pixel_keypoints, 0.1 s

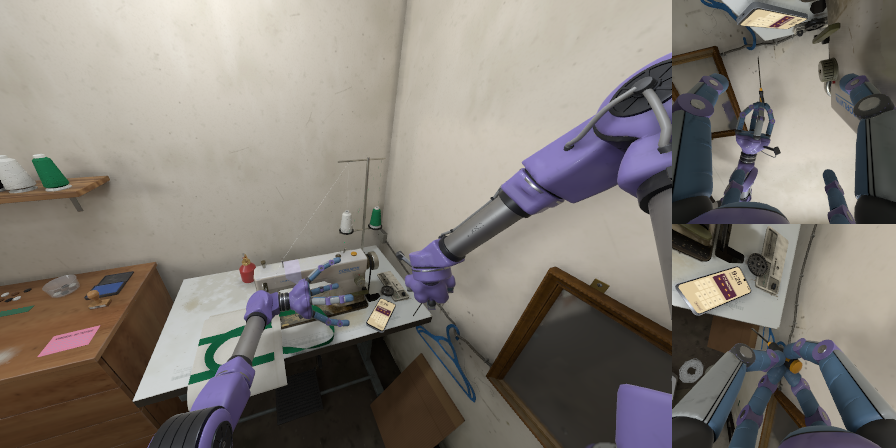R 315 228 758, 33 49 81, 94 -9 -32, 8, tips 0 -11 175, 18 -6 178, -6 17 177, -10 1 174. L 17 240 798, 97 -12 20, -19 10 98, 195, tips 0 110 179, 110 0 179, 0 -110 179, -110 0 179. Camera 1556, 0 -87 -48

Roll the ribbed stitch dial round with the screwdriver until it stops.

R584575520575590520581590528t500504497i484508491m506485491r508499495 L470608500i500500500m500500500r500500500
